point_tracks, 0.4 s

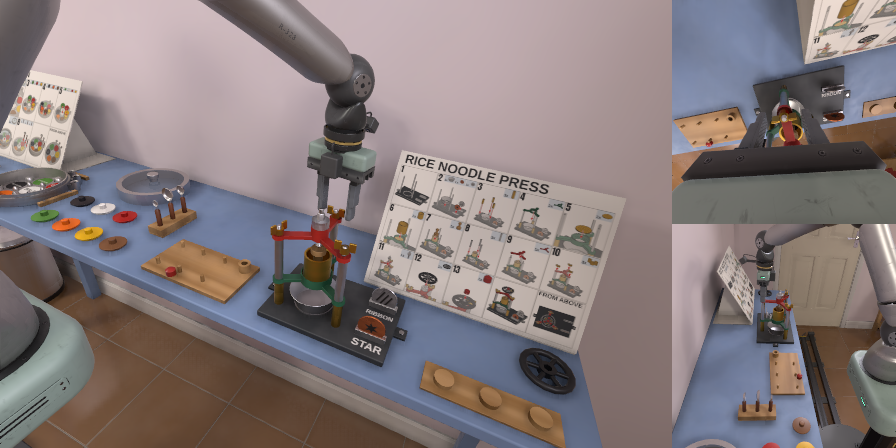R 0 -29 631, -9 86 51, 86 33 -39, 49. Base. Camera 490, 9 -85 -51
0: (341.8, 145.4, 0.570)
1: (319.7, 201.8, 0.644)
2: (351.4, 213.2, 0.617)
base: (0.000, 0.000, 0.000)

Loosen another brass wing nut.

0: (341.8, 146.3, 0.571)
1: (328.7, 205.7, 0.638)
2: (342.0, 210.5, 0.626)
